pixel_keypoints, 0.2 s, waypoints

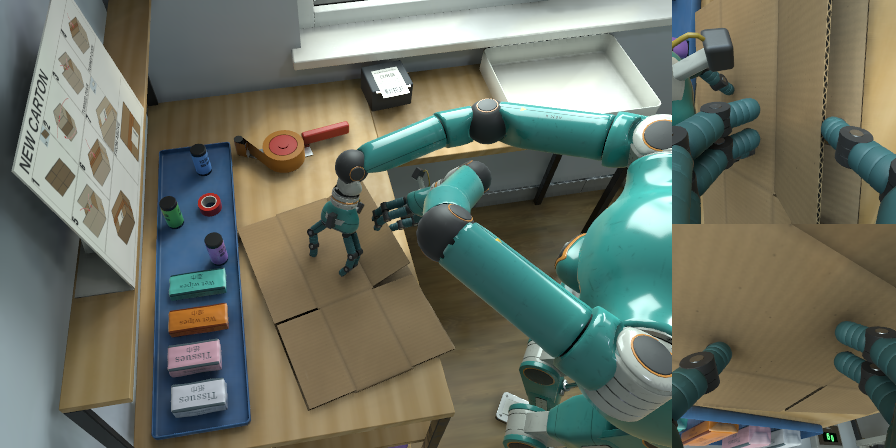R -14 81 1310, -20 85 48, 82 42 -40, 70, tips 0 -45 146, 12 42 146, -12 43 146. L 113 -1 1306, -71 39 58, 68 19 70, 41, tips 0 34 146, 12 -24 147, -12 -24 147. Base. Camera 1144, -2 -58 -81

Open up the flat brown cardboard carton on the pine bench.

R505486505477539506511567504t500502500i500504500m500500500 L583465491551502492537497502t500499500i500506500m500506500 B500500500
